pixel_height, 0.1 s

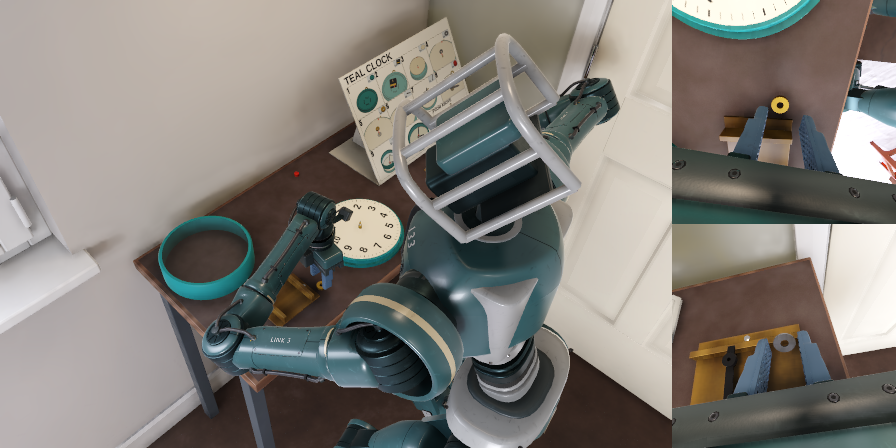R 418 1072 1237, 56 62 55, 71 -2 -70, 31. L -43 1048 811, 1 100 0, 58 -1 -82, 36. Base. Camera 1093, -1 74 68, 100 1 0

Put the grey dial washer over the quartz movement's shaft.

R495154020500500500488 L320275045500501500500 B500500500
